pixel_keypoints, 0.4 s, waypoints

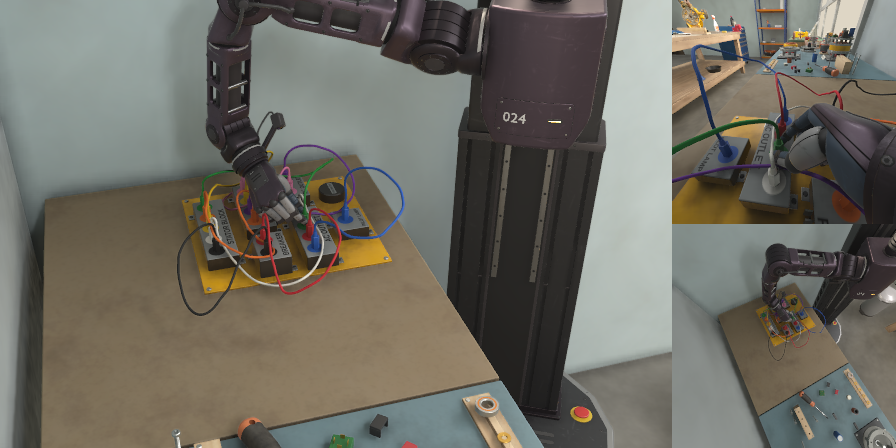R -59 -15 1456, 65 62 44, 7 53 -85, 2, tips 13 30 104, 13 53 106, 6 37 57, -8 34 52, -18 33 47. Base. Camera 829, -1 -84 -55

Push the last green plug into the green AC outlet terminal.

R414407494461468497462481493t499493501i499501499m499500505r500500503l500500503 B500500500
